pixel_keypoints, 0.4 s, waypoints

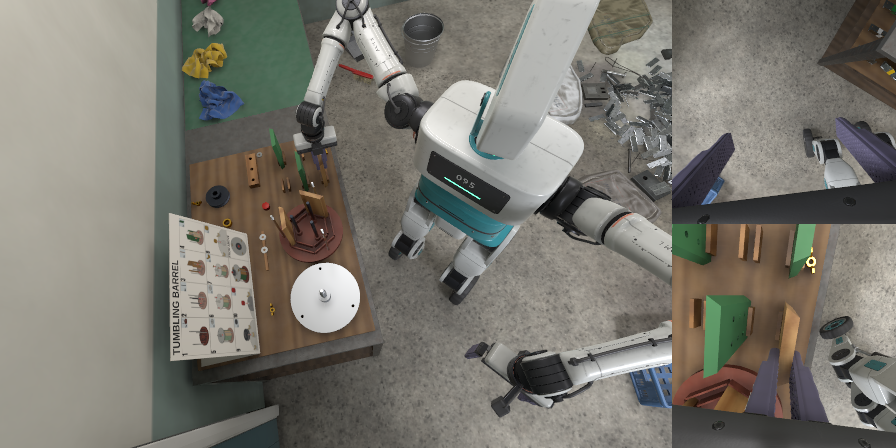R -51 -207 1218, 10 39 91, 97 -23 -1, 13. L 376 353 818, 9 40 91, -76 -57 32, 128. Base. Camera 1163, -10 -40 -91

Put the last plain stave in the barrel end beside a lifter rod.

R472353357476393369481388372 L677721500 B500500500
